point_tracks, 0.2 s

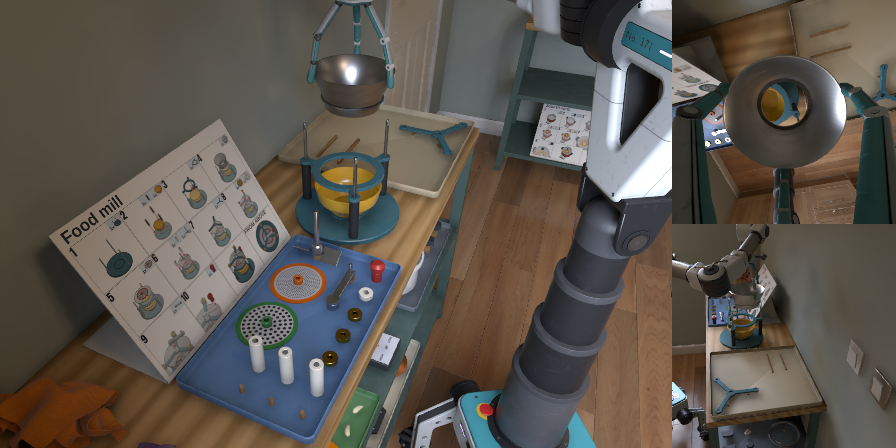R 34 -325 1076, -1 79 61, 93 -22 30, 175, tips 0 -93 200, 81 47 200, -84 49 198. Base. Camera 717, 1 -79 -61
0: (352.6, 12.9, 1.002)
1: (308.0, 77.6, 1.046)
2: (391.6, 65.7, 1.105)
3: (0.000, -0.093, 0.200)
4: (0.081, 0.047, 0.200)
5: (-0.084, 0.049, 0.198)
base: (0.000, 0.000, 0.000)

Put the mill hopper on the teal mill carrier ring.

0: (351.1, 24.8, 0.956)
1: (307.7, 91.8, 1.001)
2: (388.9, 79.4, 1.056)
3: (-0.002, -0.084, 0.202)
4: (0.069, 0.039, 0.203)
5: (-0.074, 0.042, 0.202)
